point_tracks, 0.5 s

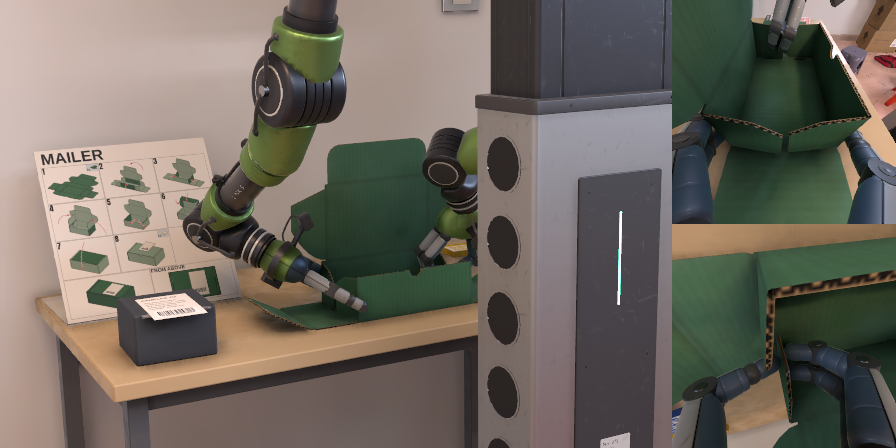R 180 92 1858, -28 87 41, -88 -6 -47, 3, tips 0 -12 130, 12 9 130, -12 8 131. L 6 110 1755, 78 44 45, 40 22 -89, 126, tips 0 75 143, 12 -76 145, -12 -70 145. Base. Camera 492, -3 -98 -20
0: (462.8, 216.0, 1.808)
1: (445.4, 277.0, 1.863)
2: (434.2, 276.5, 1.853)
3: (0.000, -0.012, 0.130)
4: (0.012, 0.009, 0.130)
5: (-0.012, 0.008, 0.131)
10: (279.9, 259.4, 1.700)
11: (357.7, 303.7, 1.690)
12: (321.6, 278.7, 1.820)
13: (0.000, 0.075, 0.143)
14: (0.012, -0.076, 0.145)
15: (-0.012, -0.070, 0.145)
base: (0.000, 0.000, 0.000)

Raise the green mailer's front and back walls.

0: (472.8, 213.8, 1.824)
1: (452.3, 278.5, 1.863)
2: (434.6, 274.2, 1.842)
3: (0.000, -0.019, 0.129)
4: (0.012, 0.018, 0.130)
5: (-0.012, 0.017, 0.130)
10: (280.5, 262.2, 1.701)
11: (356.8, 305.9, 1.695)
12: (322.8, 282.2, 1.816)
13: (0.000, 0.063, 0.148)
14: (0.012, -0.074, 0.146)
15: (-0.012, -0.054, 0.148)
